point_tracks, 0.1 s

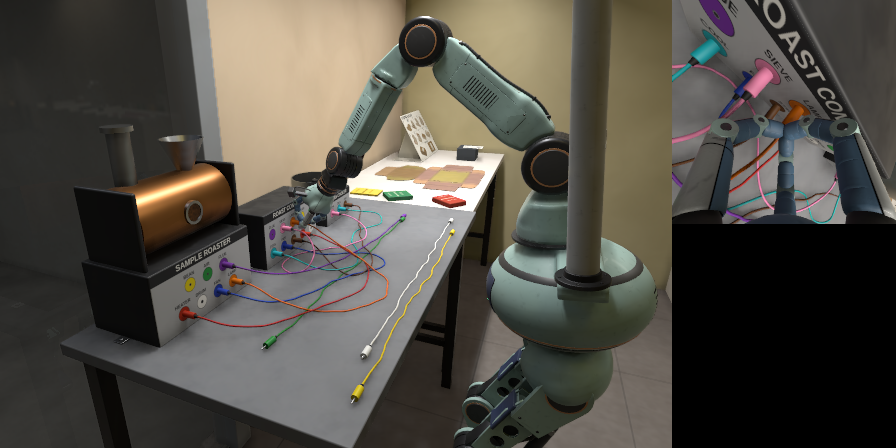R -101 -2 1303, -49 63 61, 19 -61 77, 1, tips 0 -8 133, 7 4 131, -7 7 134. Base. Camera 534, -1 -94 -34
0: (319.8, 195.2, 1.230)
1: (300.0, 224.3, 1.296)
2: (301.7, 220.1, 1.311)
3: (0.000, -0.008, 0.133)
4: (0.007, 0.004, 0.131)
5: (-0.007, 0.007, 0.134)
base: (0.000, 0.000, 0.000)

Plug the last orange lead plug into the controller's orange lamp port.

0: (319.9, 195.1, 1.230)
1: (299.7, 225.2, 1.292)
2: (302.2, 219.1, 1.315)
3: (0.000, -0.015, 0.132)
4: (0.013, 0.008, 0.132)
5: (-0.012, 0.007, 0.132)
